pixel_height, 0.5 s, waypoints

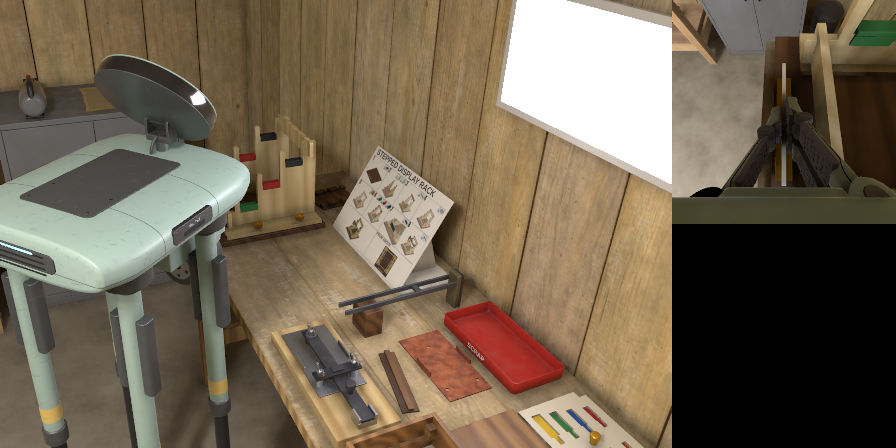R -397 974 1893, -28 75 60, 91 0 43, 4. Base. Camera 1051, 2 48 88, 100 -4 0

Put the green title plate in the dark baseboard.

R200202069500500500496 B500500500
